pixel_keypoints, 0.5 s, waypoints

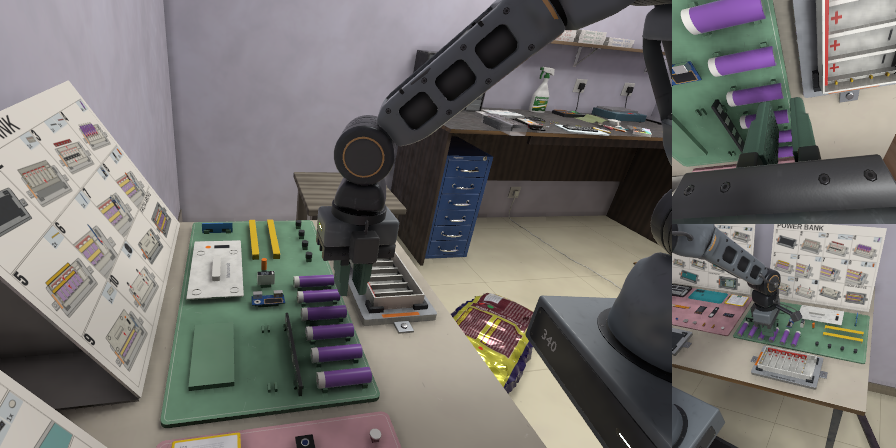R 20 79 577, -8 89 44, 97 -3 24, 16. Base. Camera 1192, 9 -89 -44

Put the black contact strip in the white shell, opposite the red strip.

R476521332455654347484651349 B500500500
